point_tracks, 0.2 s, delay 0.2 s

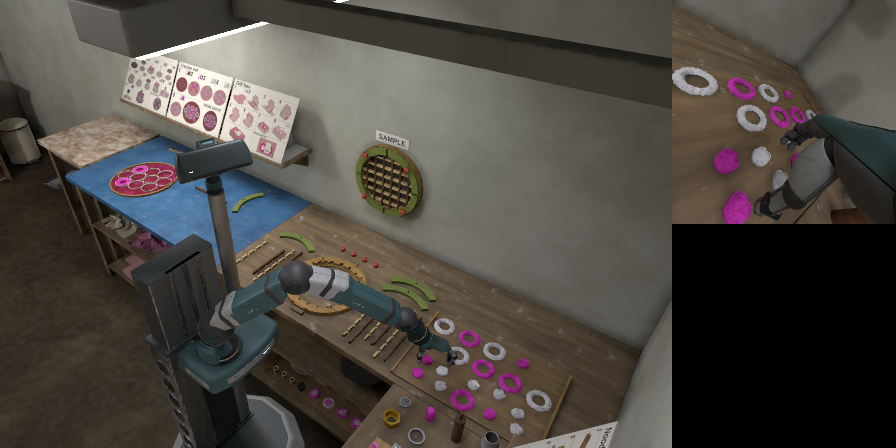R 323 448 1600, 0 81 59, 100 3 -4, 81, tips 15 -1 124, 24 94 125, 6 95 126. Base. Camera 1393, -1 -81 -59
0: (437.8, 335.1, 1.529)
1: (417.9, 358.9, 1.602)
2: (448.9, 360.1, 1.598)
3: (0.015, -0.001, 0.124)
4: (0.024, 0.094, 0.125)
5: (0.006, 0.095, 0.126)
base: (0.000, 0.000, 0.000)

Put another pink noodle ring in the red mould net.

0: (461.0, 356.5, 1.471)
1: (439.5, 379.1, 1.548)
2: (472.1, 382.7, 1.536)
